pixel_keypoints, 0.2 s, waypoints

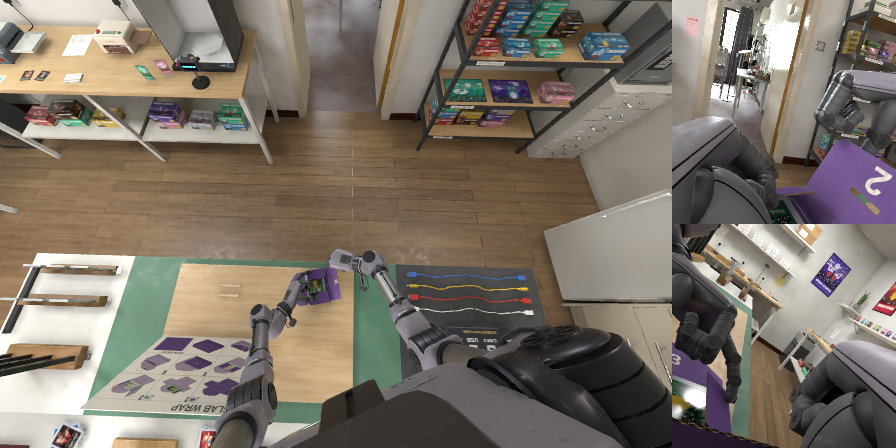R -26 171 945, -40 20 89, -88 -36 -32, 8, tips 16 18 108, 22 42 64, 5 40 64, -11 38 59, -27 36 54. L -88 263 940, 78 -1 63, 11 99 -11, 18, tips 17 -8 124, 22 -42 64, 5 -40 64, -16 -106 122, -27 -36 54. Base. Camera 1026, 0 -33 -94

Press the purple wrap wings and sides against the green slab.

R505557500495559498491558502t499500500i500500500m500500500r500499501l500499500 L452600500479596501478587499t500500500i500500500m500500500r499490494l500500500 B500500500
